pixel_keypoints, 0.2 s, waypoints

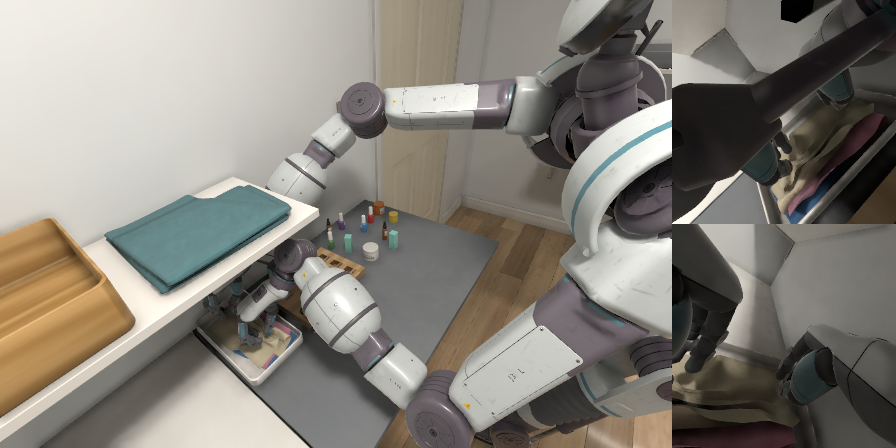R -324 253 918, -11 88 46, -86 15 -49, 1, tips 21 47 152, 31 69 155, 6 68 154. L -201 290 841, 2 85 53, 84 -31 45, 10, tips 20 -43 152, 31 -73 155, 5 -73 154. Base. Camera 755, -9 -82 -57

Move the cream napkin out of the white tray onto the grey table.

R386580499394626502384631498t500497501i500504500m500504501 L416613497431656501418665497t501503501i499497499m500497500 B500500500
